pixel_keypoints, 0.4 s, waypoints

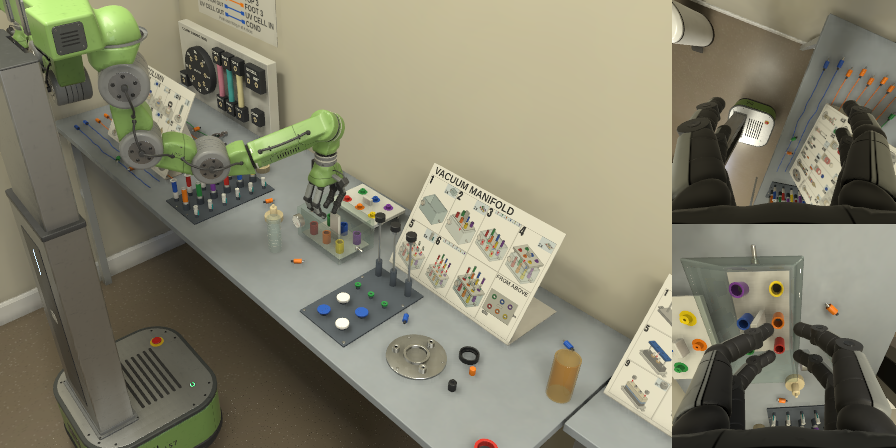R -31 -42 1920, -2 82 57, -77 35 -54, 21, tips 18 -18 147, 18 19 146, -18 19 147, -18 -19 147. L -999 -509 2318, 0 82 57, 54 -49 69, 126, tips 18 74 147, 18 -74 147, -18 -74 147, -18 74 147. Base. Camera 1204, 0 -82 -58

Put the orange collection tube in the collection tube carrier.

R476412515481461517467471514t500500500i500500500m500500500r500500500 L192219501219261501183282501 B501500500
